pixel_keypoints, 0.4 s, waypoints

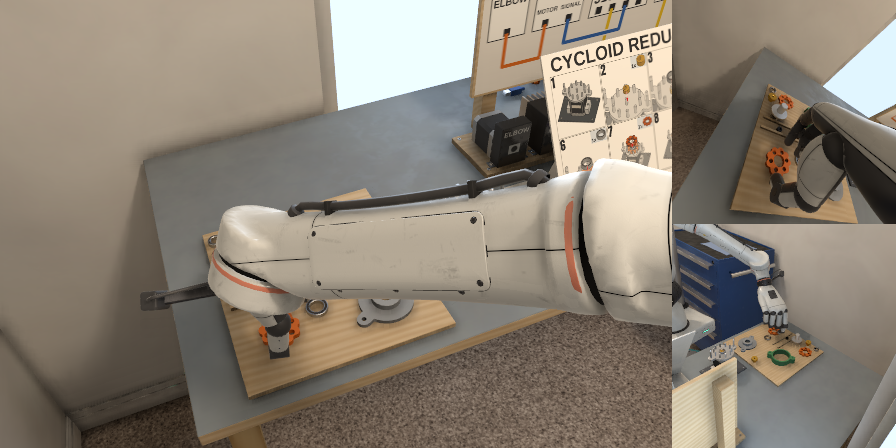R -79 130 763, 7 73 68, -10 -67 73, 37, tips 21 26 166, 21 107 167, 9 62 105, -14 57 93, -30 55 84. Camera 635, -7 -74 -67

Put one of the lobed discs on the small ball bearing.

R430559513443666521443634502t501517496i502484496m500500495r500500496l500500496
